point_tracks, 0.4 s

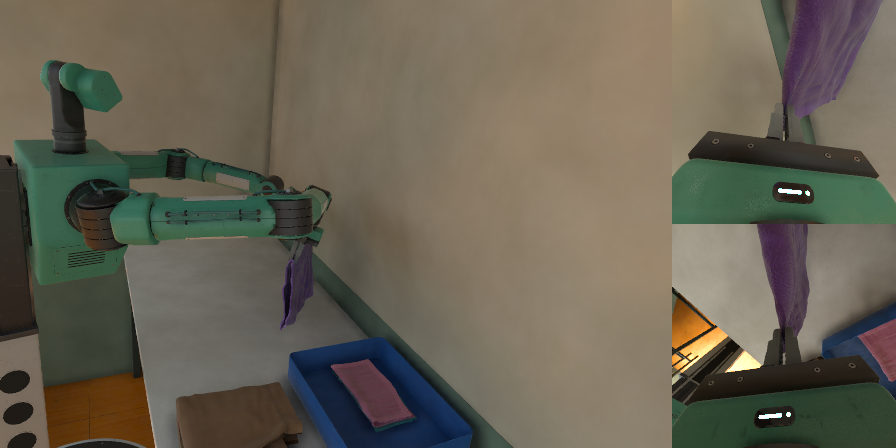R -132 107 1511, -36 87 34, 92 38 -1, 5. L -106 38 1730, 57 80 17, -81 52 29, 4. Base. Camera 889, 11 -94 -32
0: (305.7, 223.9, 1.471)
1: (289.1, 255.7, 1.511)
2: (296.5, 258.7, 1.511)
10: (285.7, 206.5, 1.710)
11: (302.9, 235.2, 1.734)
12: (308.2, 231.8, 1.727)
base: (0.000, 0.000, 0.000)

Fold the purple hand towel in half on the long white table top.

0: (299.5, 232.8, 1.482)
1: (284.3, 264.7, 1.522)
2: (290.2, 267.0, 1.522)
10: (280.5, 215.1, 1.725)
11: (298.5, 243.0, 1.746)
12: (302.7, 240.1, 1.740)
